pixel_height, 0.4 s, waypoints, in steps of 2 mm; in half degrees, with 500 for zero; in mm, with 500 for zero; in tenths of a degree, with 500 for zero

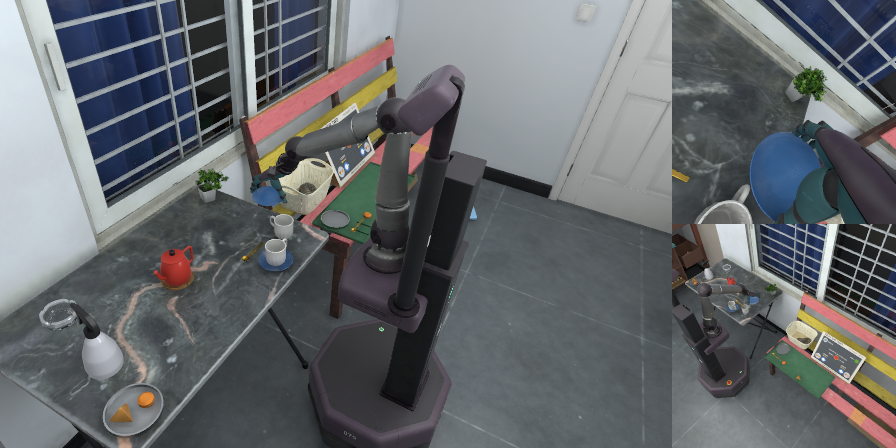R -158 914 1285, 9 100 -5, -85 10 52, 96, tips -1 7 125, 21 126 111, 4 126 112, -12 125 110, -29 121 89. Base. Camera 1771, 4 62 79, 100 -7 0

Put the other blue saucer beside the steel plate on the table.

R246228425500479501493t501508501i500497502m500497501r500499500l500500500
